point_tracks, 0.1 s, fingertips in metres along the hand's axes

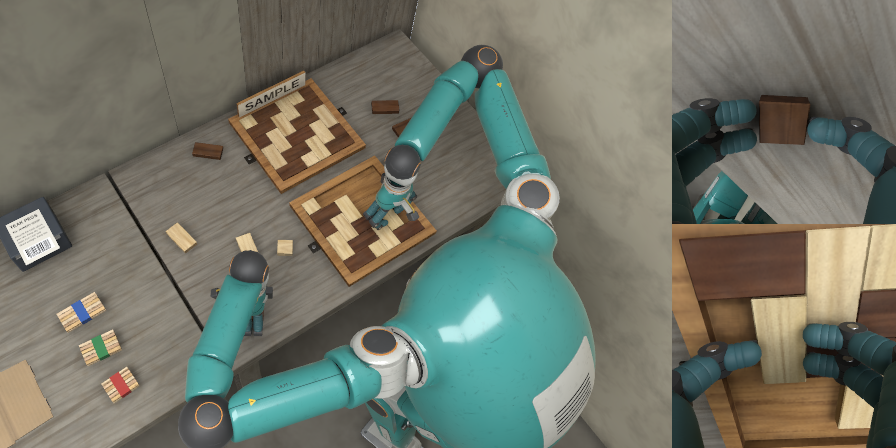R 125 -17 1604, -5 47 88, -83 47 -30, 28, tips 0 -24 130, 12 21 131, -12 21 131. L -178 194 1487, -6 47 88, -1 -88 47, 35, tips 0 25 129, 12 -27 131, -12 -27 131. Base. Camera 1423, 5 -47 -88
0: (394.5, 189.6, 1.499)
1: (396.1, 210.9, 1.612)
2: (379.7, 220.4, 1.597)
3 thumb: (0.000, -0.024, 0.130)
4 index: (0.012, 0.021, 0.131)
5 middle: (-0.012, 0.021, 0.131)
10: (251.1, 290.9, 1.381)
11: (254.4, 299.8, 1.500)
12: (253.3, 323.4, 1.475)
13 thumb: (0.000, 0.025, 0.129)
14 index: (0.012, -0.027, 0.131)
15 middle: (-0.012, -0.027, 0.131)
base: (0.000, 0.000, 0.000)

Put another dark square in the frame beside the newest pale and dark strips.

0: (394.6, 190.4, 1.499)
1: (393.6, 213.1, 1.609)
2: (382.3, 219.7, 1.599)
3 thumb: (0.000, -0.022, 0.129)
4 index: (0.012, 0.020, 0.130)
5 middle: (-0.012, 0.020, 0.130)
10: (250.8, 291.4, 1.382)
11: (254.0, 301.4, 1.499)
12: (253.1, 322.5, 1.477)
13 thumb: (0.000, 0.023, 0.129)
14 index: (0.012, -0.022, 0.131)
15 middle: (-0.012, -0.022, 0.131)
